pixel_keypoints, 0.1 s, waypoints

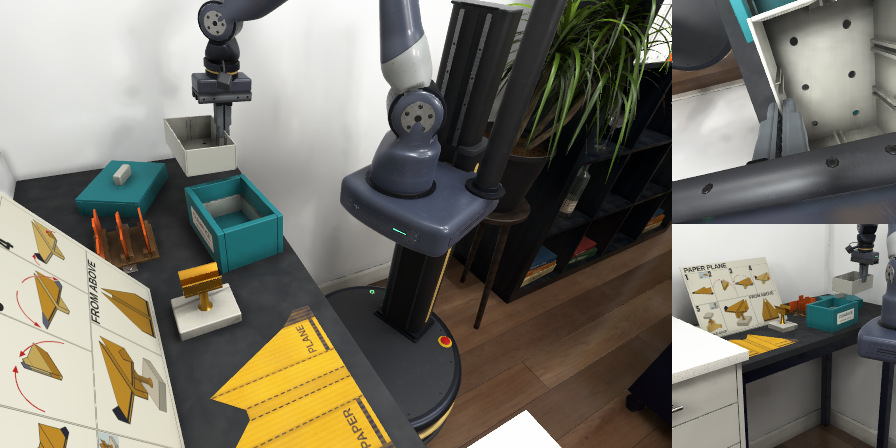R -250 -205 863, -16 79 59, -83 22 -51, 2. Base. Camera 541, 8 -81 -59

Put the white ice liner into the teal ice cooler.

R395298435398384438391384441 B500500500
